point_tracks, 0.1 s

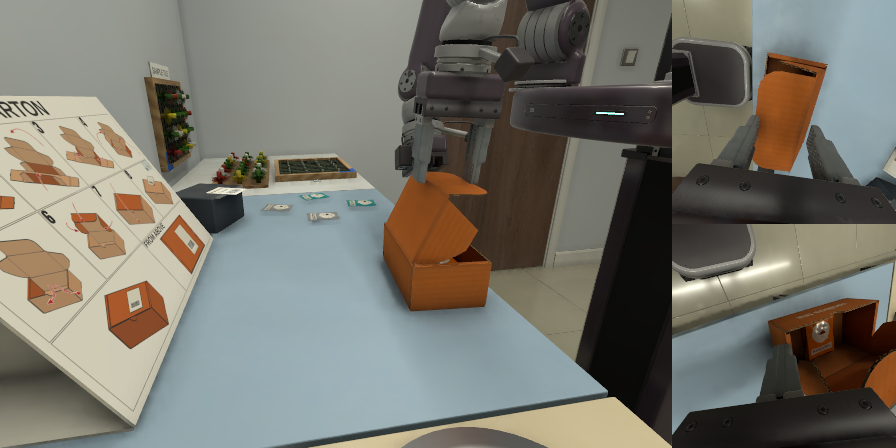R 149 -16 595, 0 100 -9, 9 -9 -99, 0. L 147 -69 477, -4 92 38, -100 -1 -9, 60. Base. Camera 258, -2 -94 -34
0: (422.0, 143.5, 0.606)
1: (421.8, 214.2, 0.605)
2: (425.8, 212.8, 0.585)
10: (460.3, 74.7, 0.431)
11: (415.4, 170.8, 0.473)
12: (473.1, 172.2, 0.481)
base: (0.000, 0.000, 0.000)

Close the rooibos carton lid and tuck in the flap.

0: (422.3, 146.3, 0.606)
1: (421.8, 216.9, 0.606)
2: (425.9, 215.7, 0.587)
10: (461.4, 101.7, 0.444)
11: (417.7, 193.2, 0.485)
12: (474.0, 194.4, 0.492)
